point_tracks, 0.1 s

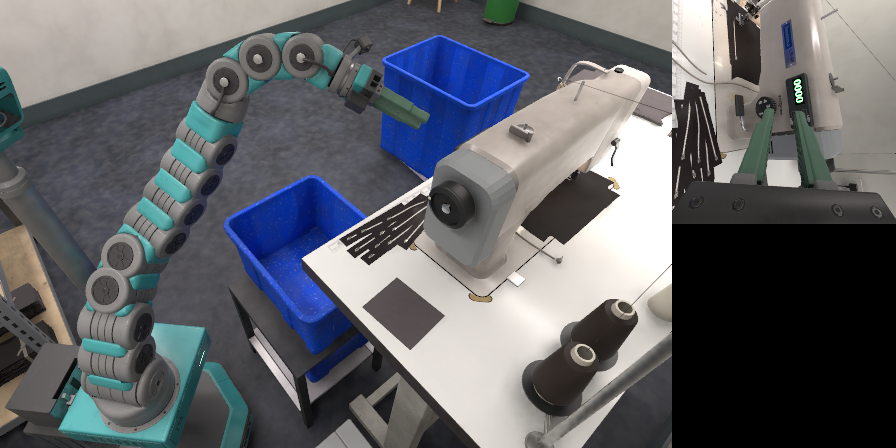R 152 -193 765, 88 45 15, 21 -9 -97, 24. Camera 1456, -2 -67 -74
0: (360.4, 86.2, 0.747)
1: (412.4, 122.5, 0.786)
2: (422.1, 114.4, 0.743)

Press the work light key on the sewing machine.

0: (346.7, 78.1, 0.750)
1: (395.9, 117.8, 0.807)
2: (411.9, 102.4, 0.730)
